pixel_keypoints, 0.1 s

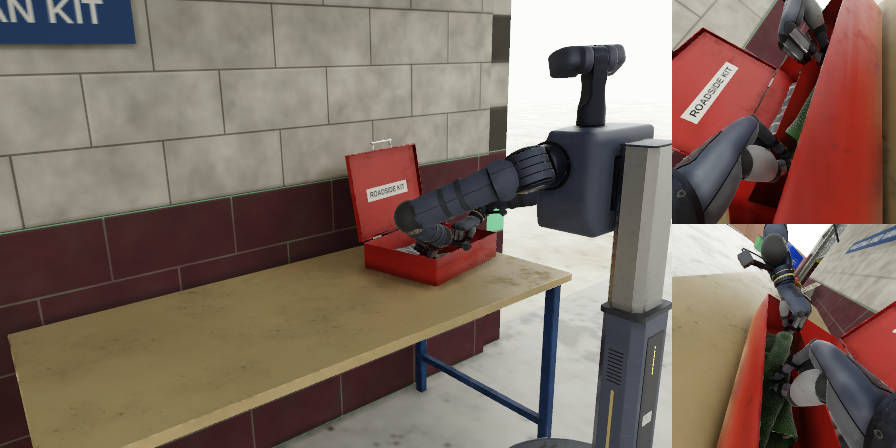R 476 97 2055, -19 98 6, -84 -13 -54, 0, tips 14 41 125, 22 55 126, 7 45 63, -10 43 56, -22 42 51. L 320 137 1968, -23 79 57, -7 57 -82, 0, tips 15 -40 125, 17 -53 126, 6 -45 62, -10 -43 56, -22 -41 51. Base. Camera 697, -4 -97 -25

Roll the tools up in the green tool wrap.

R630490500626537502621536499t502519493i497481492m500500500r500500500l500500500 L598515499588556498587551498t502475490i504523489m500501501r500500500l501501500 B500500500
